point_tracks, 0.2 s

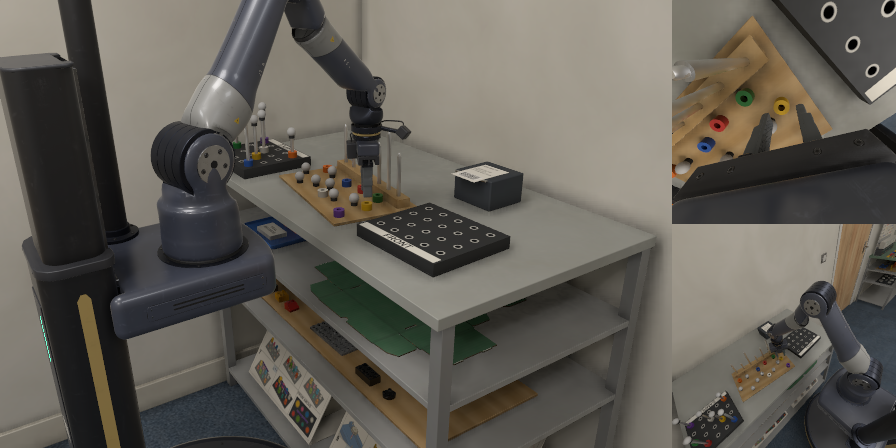R 71 -82 1452, 2 92 39, 5 38 -92, 37. Base. Camera 556, -2 -92 -39
0: (365.5, 137.0, 1.406)
1: (364.6, 183.6, 1.479)
2: (366.9, 191.7, 1.426)
base: (0.000, 0.000, 0.000)

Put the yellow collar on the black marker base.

0: (365.2, 142.3, 1.414)
1: (364.3, 188.4, 1.486)
2: (366.5, 196.7, 1.434)
base: (0.000, 0.000, -0.001)
